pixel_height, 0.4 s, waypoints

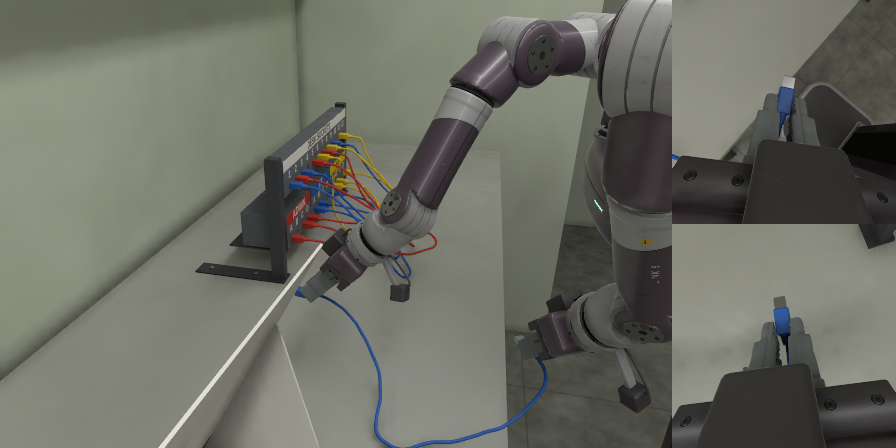R -42 465 766, -64 72 27, 38 -1 92, 14. L 272 468 611, -20 73 65, 96 1 29, 14. Base. Camera 563, 0 41 91, 100 1 0

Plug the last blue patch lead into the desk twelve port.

R355235165501497500486 L513333113500495500487 B500500500
